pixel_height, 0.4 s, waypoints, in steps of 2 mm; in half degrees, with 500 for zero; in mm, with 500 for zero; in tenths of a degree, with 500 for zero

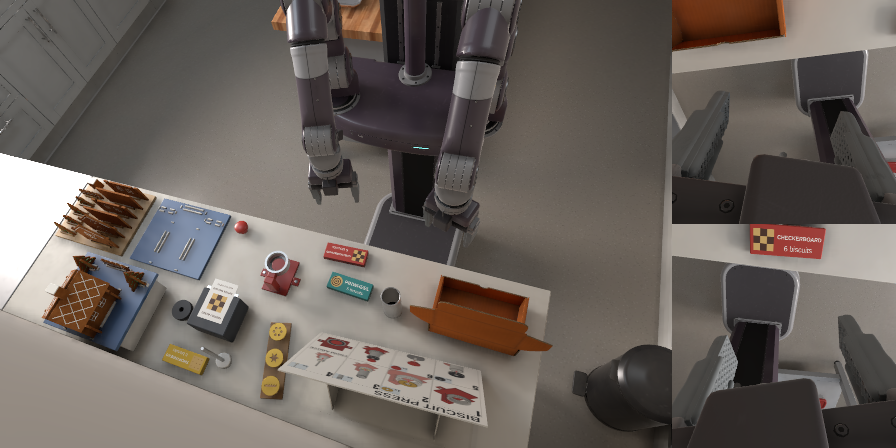R -143 931 587, 0 100 0, -100 0 3, 83. L 109 894 455, 1 100 1, -79 0 61, 83. Base. Camera 2050, -14 87 48, 99 16 0

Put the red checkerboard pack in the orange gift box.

R327207538500456500495 L419244553500544501495 B500500500
